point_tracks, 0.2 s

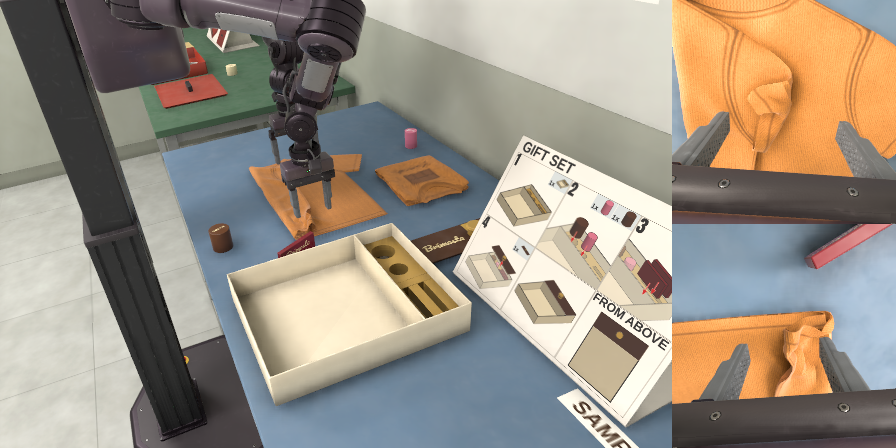R -54 -38 1258, 9 84 54, -92 28 -27, 65. L -108 -192 1505, 9 84 54, 92 -28 27, 100. Base. Camera 706, -9 -84 -54
0: (305.2, 159.4, 1.194)
1: (328.6, 201.4, 1.270)
2: (294.2, 211.3, 1.247)
10: (289.7, 112.2, 1.441)
11: (316.1, 148.2, 1.521)
12: (275.0, 158.8, 1.489)
base: (0.000, 0.000, 0.000)

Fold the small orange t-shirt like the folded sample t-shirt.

0: (305.3, 159.9, 1.195)
1: (327.7, 202.2, 1.271)
2: (295.3, 211.5, 1.249)
10: (290.4, 112.5, 1.440)
11: (317.2, 148.4, 1.522)
12: (275.1, 159.2, 1.488)
